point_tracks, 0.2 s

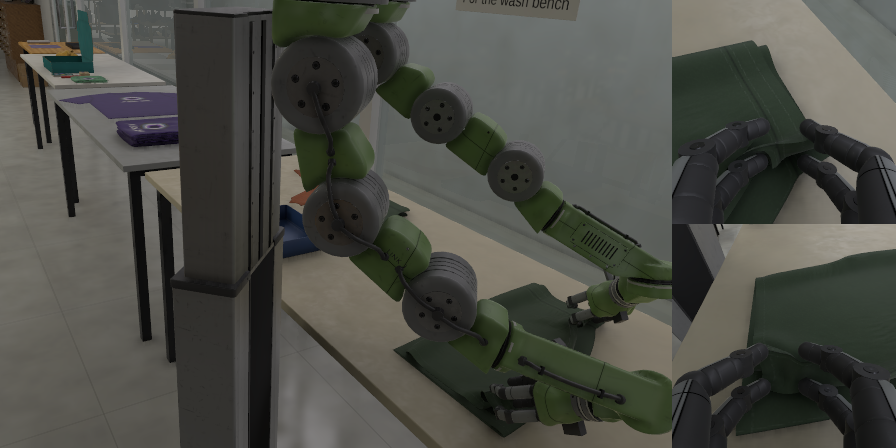R 292 291 980, -49 22 84, 85 -11 52, 26, tips 18 -21 146, 18 21 146, -18 21 146, -18 -21 147. L 547 192 1267, -8 38 92, 99 -7 11, 26, tips 18 21 147, 18 -21 147, -18 -23 147, -18 21 147. Base. Camera 1459, 6 -92 -38
0: (566.3, 397.8, 0.878)
1: (498.2, 398.8, 0.968)
2: (516.9, 391.6, 0.991)
3: (0.018, -0.021, 0.146)
4: (0.018, 0.021, 0.146)
5: (-0.018, 0.021, 0.146)
6: (-0.018, -0.021, 0.147)
10: (613.9, 296.5, 1.156)
11: (595.2, 310.1, 1.269)
12: (575.5, 311.8, 1.264)
13: (0.018, 0.021, 0.147)
14: (0.018, -0.021, 0.147)
15: (-0.018, -0.023, 0.147)
16: (-0.018, 0.021, 0.147)
base: (0.000, 0.000, 0.000)

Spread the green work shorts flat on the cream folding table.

0: (566.4, 397.7, 0.878)
1: (497.2, 399.1, 0.966)
2: (517.9, 391.2, 0.993)
3: (0.018, -0.024, 0.146)
4: (0.018, 0.023, 0.146)
5: (-0.018, 0.023, 0.146)
6: (-0.018, -0.024, 0.147)
10: (613.5, 296.2, 1.157)
11: (595.9, 309.8, 1.271)
12: (574.1, 311.7, 1.265)
13: (0.018, 0.024, 0.147)
14: (0.018, -0.023, 0.147)
15: (-0.018, -0.026, 0.147)
16: (-0.018, 0.023, 0.147)
